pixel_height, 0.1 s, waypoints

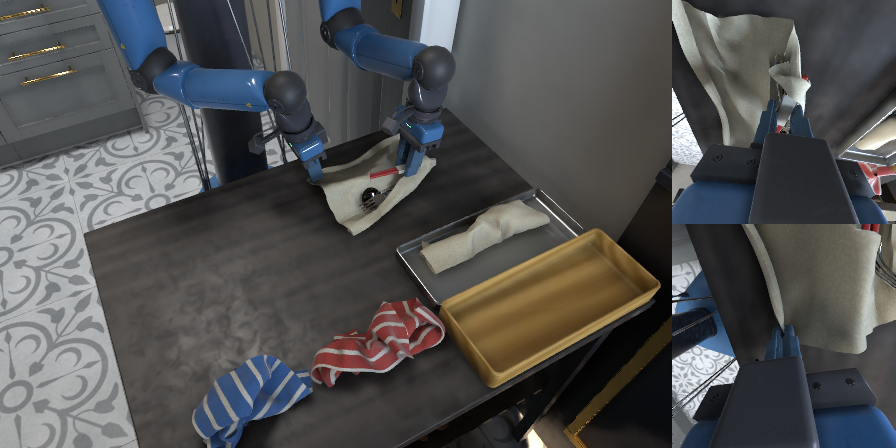R -50 758 795, 19 98 10, 46 0 -89, 3. L 142 735 792, -12 99 -7, 51 1 -86, 21. Base. Camera 790, 0 76 65, 100 1 0

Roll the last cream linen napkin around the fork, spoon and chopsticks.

R312173042503500495501 L406164056500497500492 B500500500
